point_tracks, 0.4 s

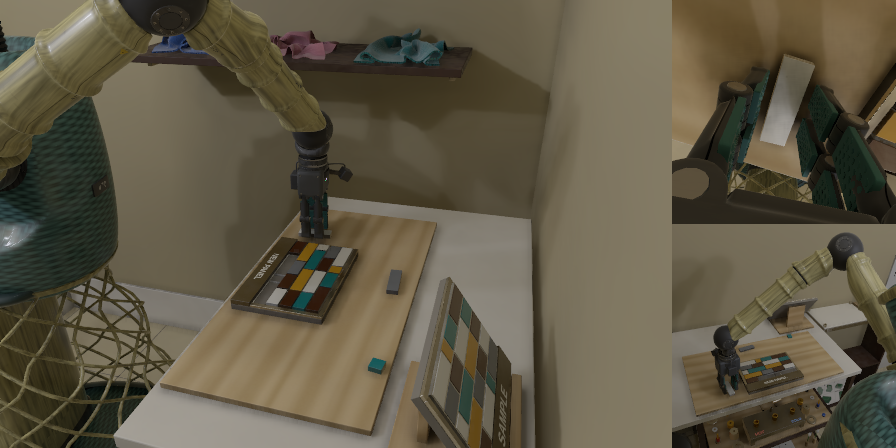R -49 4 1259, 1 89 46, -19 45 -87, 36. Base. Camera 617, -2 -89 -46
0: (312.5, 176.3, 1.204)
1: (316.5, 219.3, 1.283)
2: (311.2, 230.3, 1.234)
base: (0.000, 0.000, 0.000)

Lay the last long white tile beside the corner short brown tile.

0: (312.5, 176.4, 1.203)
1: (315.7, 221.1, 1.275)
2: (312.1, 228.6, 1.242)
